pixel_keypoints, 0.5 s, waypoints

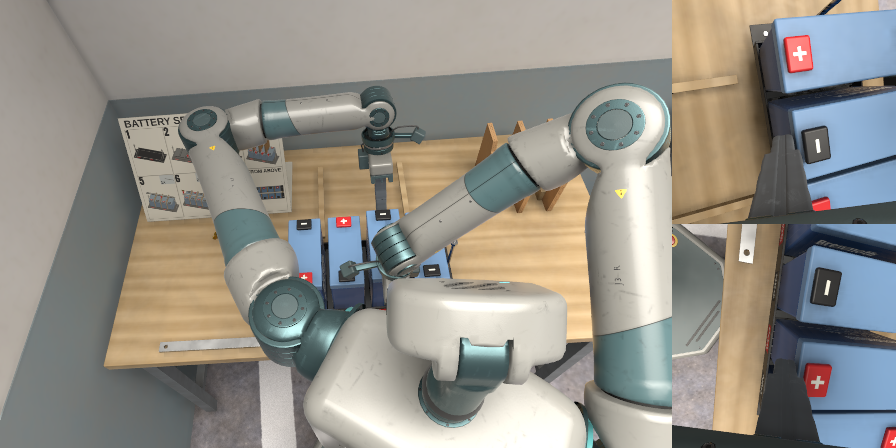R 116 130 975, 6 35 94, -5 -93 35, 0. L 108 -42 1087, 10 74 67, 2 67 -74, 0. Base. Camera 1072, -6 -55 -84

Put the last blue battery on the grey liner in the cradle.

R556566515552587518552573516 L543422508545489501544481502 B500500500
